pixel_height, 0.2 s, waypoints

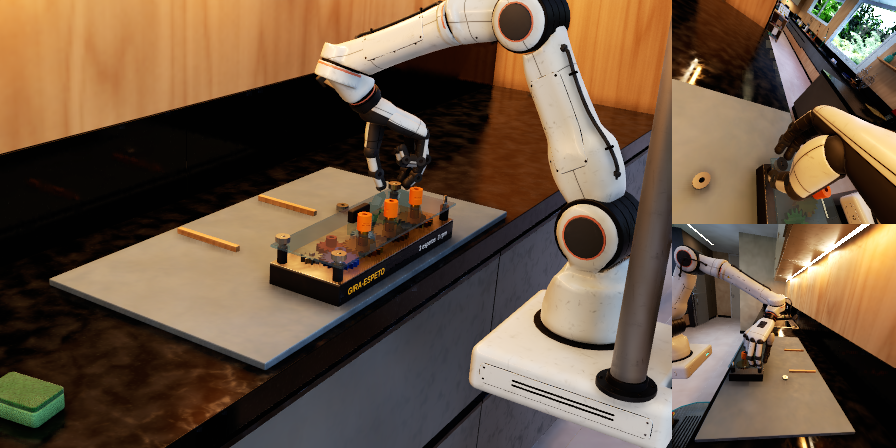R 153 624 1902, 5 100 2, 90 -5 44, 31, tips 25 40 177, 34 92 178, 9 91 178, -14 57 94, -30 56 84. Base. Camera 736, 2 36 93, 100 -5 0

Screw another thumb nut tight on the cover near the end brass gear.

R394179112501451500499t496501500i500500500m500500500r500500499l500500500 B500500500
